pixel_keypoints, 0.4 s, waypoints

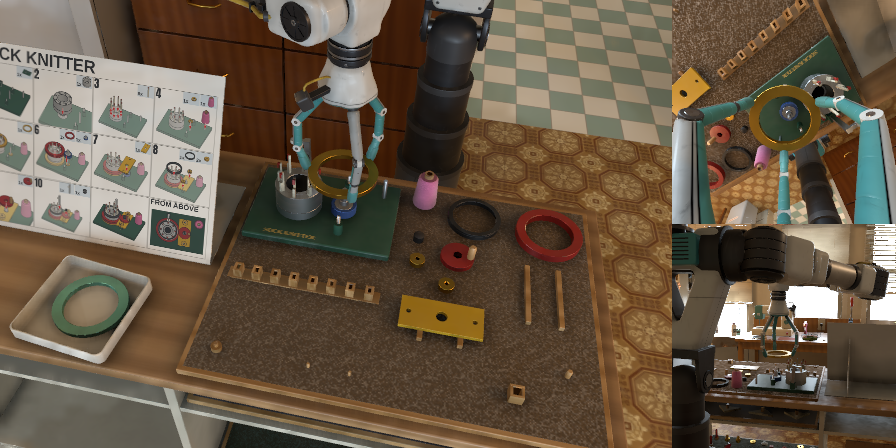R 11 -83 970, -3 69 72, -23 -71 67, 105, tips 0 -57 199, 51 30 199, -53 31 199. Base. Camera 1583, 4 -69 -72

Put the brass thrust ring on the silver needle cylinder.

R461305523472431528453368514t500520499i474485498m528484497 B500500500
